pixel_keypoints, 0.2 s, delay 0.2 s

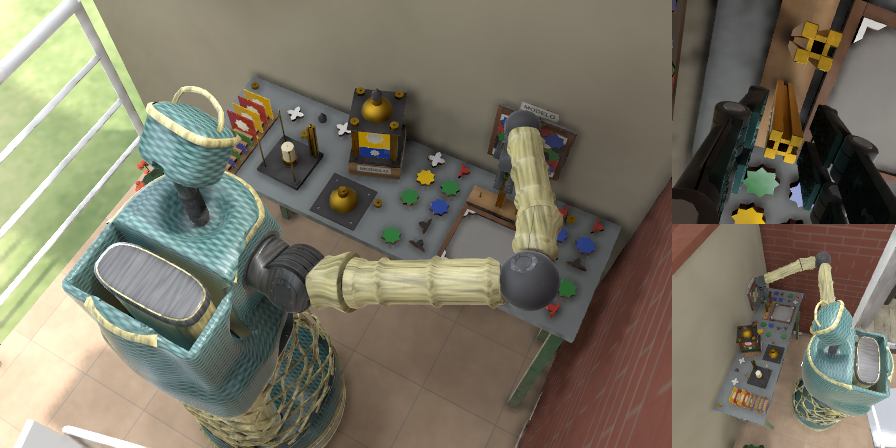R 465 -119 1803, 6 49 87, -49 77 -41, 34. Base. Camera 1678, -6 -49 -87

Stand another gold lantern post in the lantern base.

R676396500670428498667439503 B500500500
